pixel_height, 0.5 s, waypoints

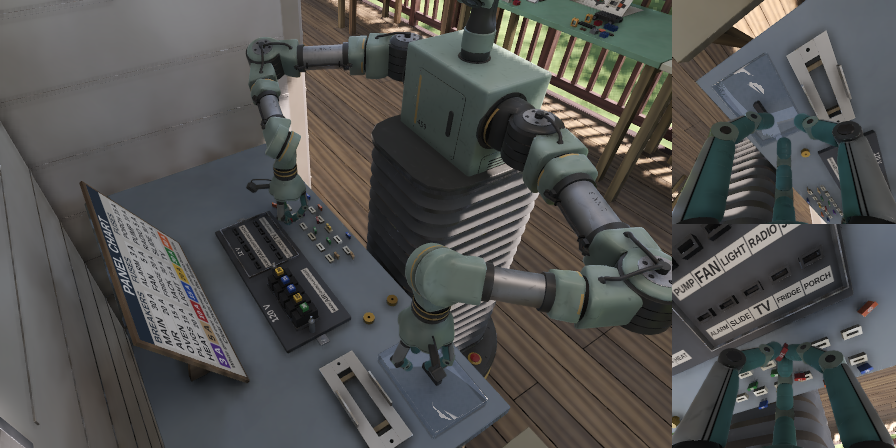R -131 845 907, 0 100 -1, 41 1 91, 3, tips 0 -11 146, 6 6 145, -7 6 145. L 144 741 421, 0 100 0, -85 0 -53, 27, tips 0 22 147, 19 -11 147, -19 -11 147. Base. Camera 901, 0 69 72, 100 1 0

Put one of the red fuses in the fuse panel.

R273233058495364499497t500507497i494494496m506494496 L417358160500500500499t500500500i500500500m500500500 B500500500
